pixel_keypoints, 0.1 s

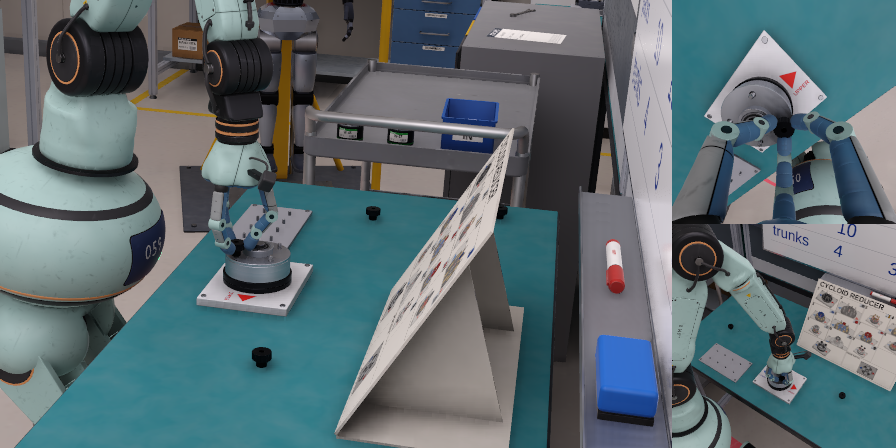R -142 24 1589, -4 94 34, -100 -3 -4, 18, tips 0 -18 146, 16 8 146, -14 9 146. Base. Camera 656, 5 -94 -34

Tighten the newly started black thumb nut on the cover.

R402403500407526496392521504t500504499i495498498m504497498 B500500500
